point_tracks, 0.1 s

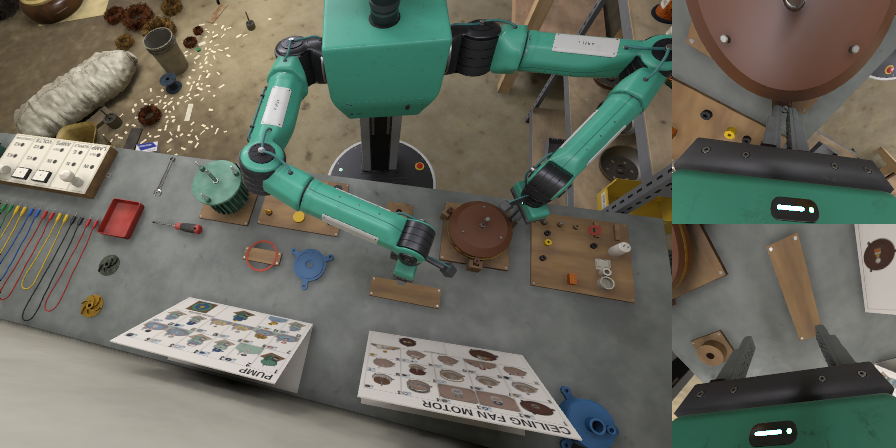R 189 115 884, 12 38 92, -38 87 -31, 80. L 536 -24 985, 11 38 92, -19 -90 39, 8. Base. Camera 1810, -12 -38 -92
0: (409.8, 252.6, 0.774)
1: (411.5, 249.1, 0.899)
2: (399.9, 283.3, 0.868)
10: (532.3, 196.6, 0.874)
11: (512.8, 210.7, 0.990)
12: (516.5, 219.0, 0.979)
base: (0.000, 0.000, 0.000)

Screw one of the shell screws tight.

0: (409.8, 252.5, 0.773)
1: (411.5, 249.1, 0.899)
2: (399.9, 283.2, 0.868)
10: (532.7, 197.7, 0.873)
11: (514.9, 212.0, 0.988)
12: (514.7, 219.5, 0.979)
